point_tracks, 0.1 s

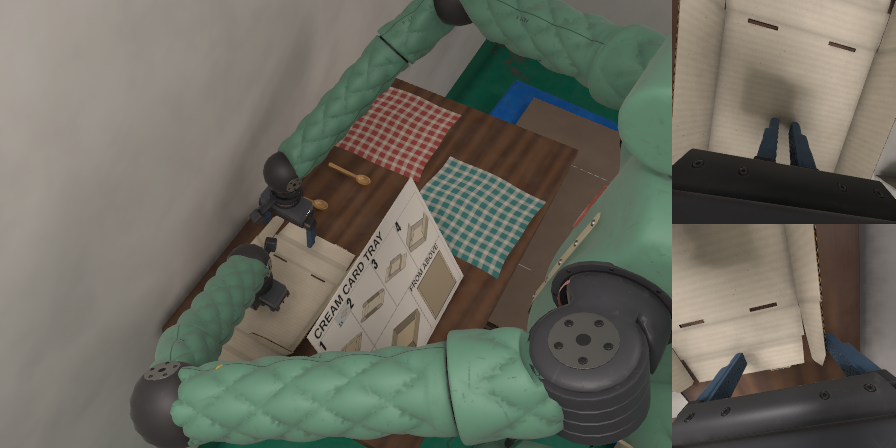R -109 15 1852, 0 59 81, -85 -42 31, 110. L -146 172 1749, 11 43 90, 85 43 -31, 16. Base. Camera 1534, -1 -59 -81
0: (285.2, 197.2, 1.755)
1: (311.6, 241.5, 1.832)
2: (264.7, 217.5, 1.872)
10: (256.9, 281.6, 1.642)
11: (274.4, 305.6, 1.744)
12: (261.0, 298.1, 1.755)
base: (0.000, 0.000, 0.000)

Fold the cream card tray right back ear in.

0: (285.2, 197.3, 1.756)
1: (311.6, 241.6, 1.832)
2: (264.7, 217.6, 1.872)
10: (254.9, 283.8, 1.640)
11: (280.8, 311.2, 1.736)
12: (252.3, 295.3, 1.760)
